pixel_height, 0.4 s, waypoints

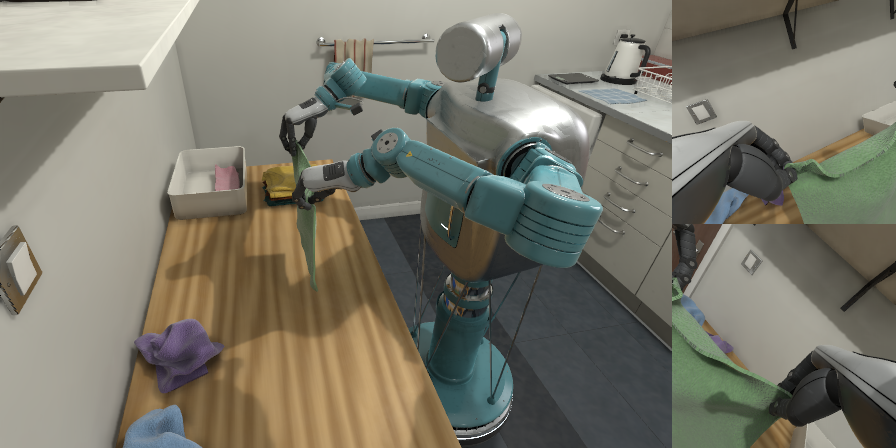R -106 434 968, -25 97 -9, -90 -26 -35, 0, tips 15 38 125, 21 47 125, 5 48 125. L -52 444 734, -30 88 38, 95 23 20, 0, tips 19 -47 121, 21 -58 125, 5 -51 122. Base. Camera 772, 0 56 83, 100 0 0

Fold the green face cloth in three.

R292149338t506540477i497474486m501487493 L310201328500500500500t502473484i498525488m500507496 B500500500
